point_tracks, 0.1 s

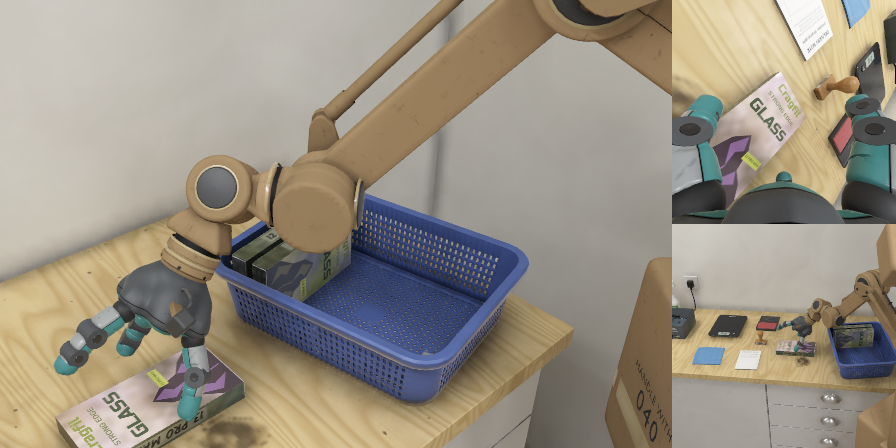R -221 155 778, -48 88 3, -86 -48 16, 132, tips 0 -76 120, 66 38 120, -66 38 120. Camera 625, 1 -85 -53
0: (182.9, 269.4, 0.774)
1: (188.7, 403.1, 0.766)
2: (73.5, 331.3, 0.790)
3: (0.000, -0.076, 0.120)
4: (0.066, 0.038, 0.120)
5: (-0.066, 0.038, 0.120)

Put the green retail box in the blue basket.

0: (183.1, 273.7, 0.776)
1: (188.8, 407.3, 0.768)
2: (73.8, 335.1, 0.792)
3: (0.000, -0.076, 0.119)
4: (0.065, 0.038, 0.120)
